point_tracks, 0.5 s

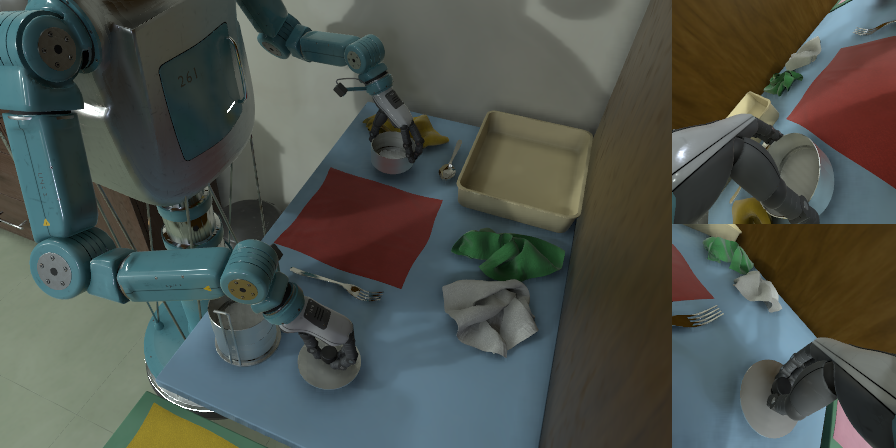R -12 212 838, 1 72 70, 97 17 -18, 16, tips 16 30 124, 21 63 125, 4 60 125. L 134 -179 1216, 0 71 70, -77 -44 45, 96, tips 15 13 122, 22 -104 125, 4 -101 126. Base. Camera 1582, 0 -72 -70
0: (326.3, 309.6, 0.755)
1: (316.9, 351.8, 0.842)
2: (338.5, 356.5, 0.835)
3: (0.016, 0.030, 0.124)
4: (0.021, 0.063, 0.125)
5: (0.004, 0.060, 0.125)
10: (396.3, 101.9, 1.132)
11: (372.3, 137.6, 1.243)
12: (412.9, 156.2, 1.190)
13: (0.015, 0.013, 0.122)
14: (0.022, -0.104, 0.125)
15: (0.004, -0.101, 0.126)
base: (0.000, 0.000, 0.000)

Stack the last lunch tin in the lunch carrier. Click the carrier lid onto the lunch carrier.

0: (334.5, 285.4, 0.709)
1: (327.8, 333.5, 0.795)
2: (341.1, 336.4, 0.791)
3: (0.017, 0.047, 0.118)
4: (0.020, 0.052, 0.121)
5: (0.004, 0.055, 0.123)
10: (394.7, 86.5, 1.064)
11: (371.5, 126.4, 1.172)
12: (410.2, 144.2, 1.123)
13: (0.015, -0.006, 0.126)
14: (0.021, -0.094, 0.128)
15: (0.005, -0.093, 0.126)
